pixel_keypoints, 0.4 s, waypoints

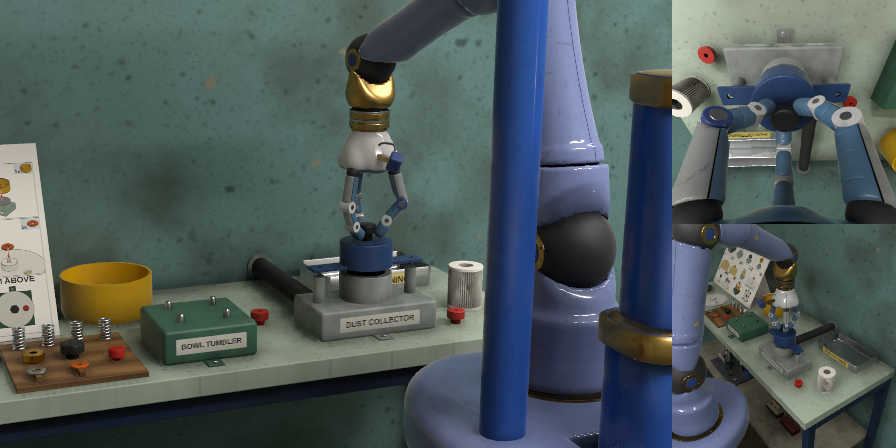R 46 6 1675, -2 97 22, -99 -5 12, 23, tips 0 -19 145, 17 10 146, -17 10 146. Base. Camera 521, 1 -98 -22

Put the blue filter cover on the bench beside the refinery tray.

R533338503541458503522457503t500523487i470483478m530484479 B500500500
